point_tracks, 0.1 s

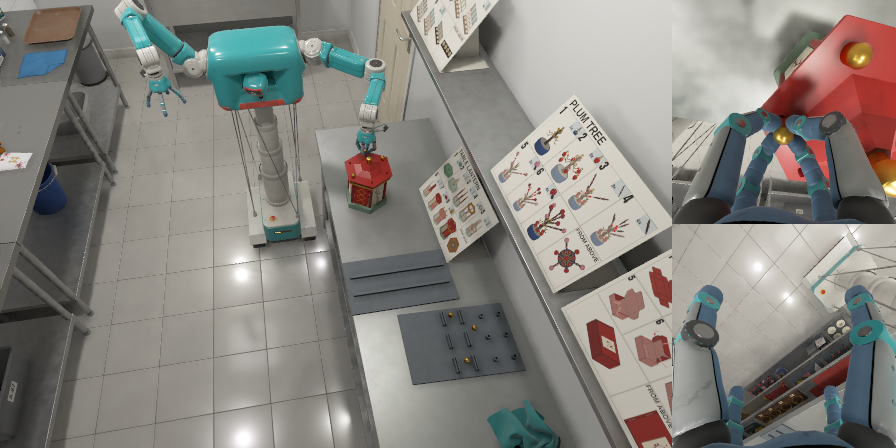R -710 -507 1811, 0 59 81, 99 -14 10, 126, tips 0 -73 123, 72 0 123, 0 72 123, -72 0 123. L 131 -325 1930, -1 59 81, 91 34 -24, 10, tips 0 11 121, 12 0 121, 0 -12 121, -11 0 121. Base. Camera 2451, 0 -59 -81
0: (155.9, 77.2, 1.714)
1: (147.5, 103.8, 1.804)
2: (183.3, 99.9, 1.818)
3: (0.000, -0.073, 0.123)
4: (0.072, 0.000, 0.123)
5: (0.000, 0.072, 0.123)
6: (-0.072, 0.000, 0.123)
10: (366.0, 129.7, 1.833)
11: (367.4, 151.2, 1.926)
12: (361.2, 149.2, 1.933)
13: (0.000, 0.011, 0.121)
14: (0.012, 0.000, 0.121)
15: (0.000, -0.012, 0.121)
16: (-0.011, 0.000, 0.121)
base: (0.000, 0.000, 0.000)

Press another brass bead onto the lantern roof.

0: (155.9, 77.1, 1.714)
1: (147.5, 103.7, 1.804)
2: (183.3, 99.9, 1.819)
10: (366.1, 129.5, 1.832)
11: (366.4, 150.8, 1.927)
12: (362.3, 149.5, 1.932)
13: (0.000, -0.015, 0.101)
14: (-0.024, 0.000, 0.088)
15: (0.000, 0.025, 0.086)
16: (0.024, 0.000, 0.090)
